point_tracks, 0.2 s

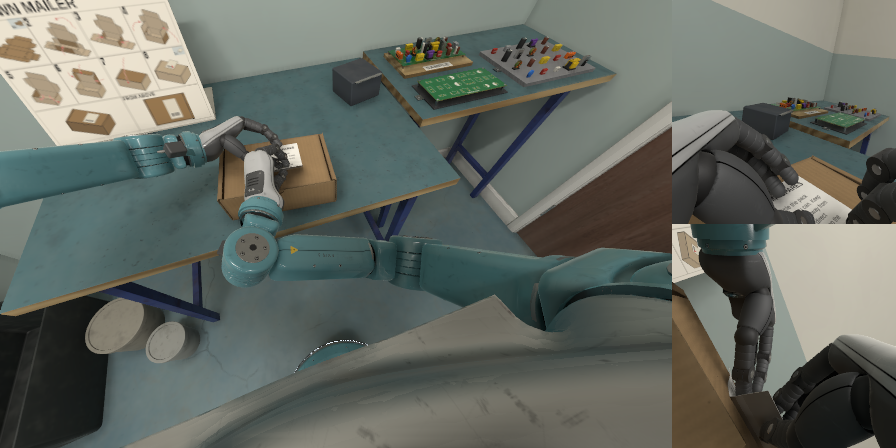R -112 -114 459, 24 -33 91, -24 -93 -28, 0, tips 16 39 124, 21 53 125, 4 53 124. L -140 -160 495, 84 30 46, -20 94 -27, 25, tips 16 -27 125, 21 -67 125, 4 -67 125. Base. Camera 1219, 0 -51 -86
0: (245.3, 175.9, 0.350)
1: (282.1, 172.5, 0.462)
2: (279.1, 162.7, 0.457)
3: (0.016, 0.039, 0.124)
4: (0.021, 0.053, 0.125)
5: (0.004, 0.053, 0.124)
10: (212.7, 123.1, 0.440)
11: (268.9, 159.5, 0.489)
12: (274.4, 142.1, 0.501)
13: (0.016, -0.027, 0.125)
14: (0.021, -0.067, 0.125)
15: (0.004, -0.067, 0.125)
base: (0.000, 0.000, 0.000)

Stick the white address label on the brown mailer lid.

0: (245.5, 175.6, 0.351)
1: (282.7, 174.2, 0.464)
2: (278.5, 160.6, 0.457)
3: (0.015, 0.033, 0.124)
4: (0.021, 0.060, 0.125)
5: (0.004, 0.060, 0.124)
10: (215.2, 127.5, 0.449)
11: (269.4, 164.6, 0.497)
12: (275.7, 145.3, 0.511)
13: (0.006, -0.023, 0.124)
15: (0.003, -0.071, 0.127)
